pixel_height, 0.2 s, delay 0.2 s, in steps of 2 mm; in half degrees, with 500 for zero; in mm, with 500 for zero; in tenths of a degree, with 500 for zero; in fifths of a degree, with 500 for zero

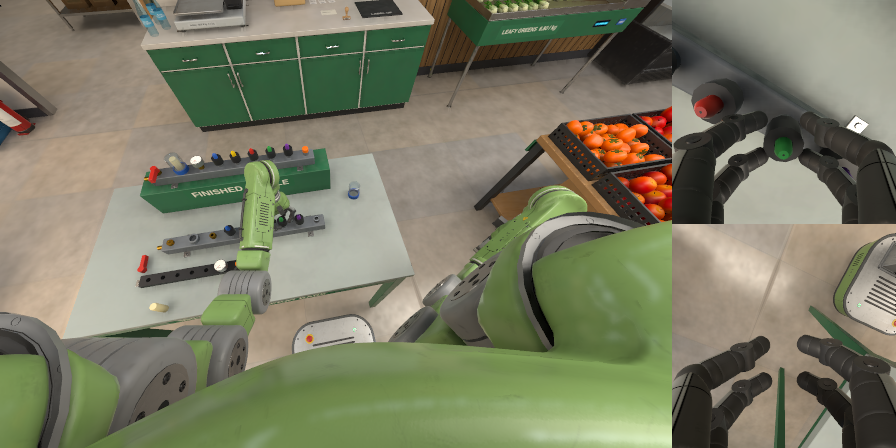R 479 665 261, 0 100 0, -81 0 -58, 22, tips 18 -19 146, 18 19 147, -18 19 146, -18 -19 146. L -205 735 407, 0 100 0, 76 0 65, 27, tips 19 21 147, 18 -22 147, -18 -22 147, -18 22 147. Base. Head -10 62. Camera 1635, 0 88 47, 100 0 0

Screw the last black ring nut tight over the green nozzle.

R486249485500500500499t500500500i500499500m500500500r500500500 L281219450500399501499t500500500i500500500m500500500r500500500 B500500500 E500500
